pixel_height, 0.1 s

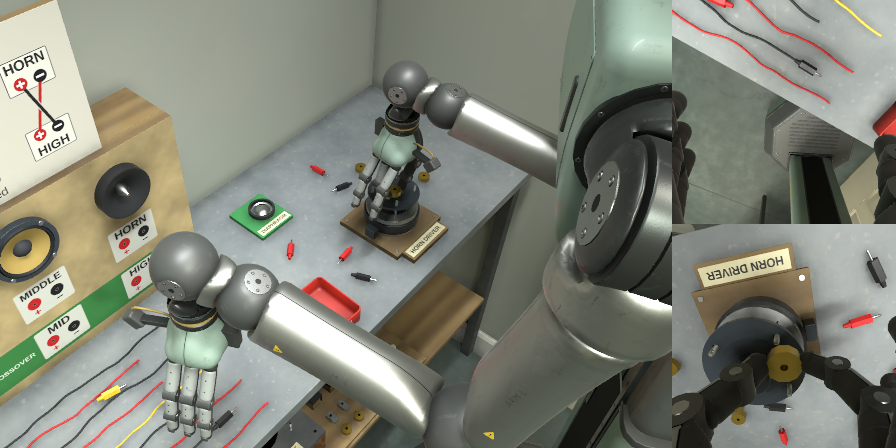R 124 860 924, 0 100 1, -74 1 -67, 19, tips 0 -19 145, 23 78 145, 0 17 146, -23 79 145. L -159 800 477, 0 100 0, 25 0 97, 126, tips 0 76 145, 23 -74 147, 0 -74 147, -23 -74 147. Base. Camera 1001, 1 72 69, 100 -1 0

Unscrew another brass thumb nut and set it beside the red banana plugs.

R374190144500503500485t500509497i500500500m500485494r500500500 L210376201500500500500 B500500500
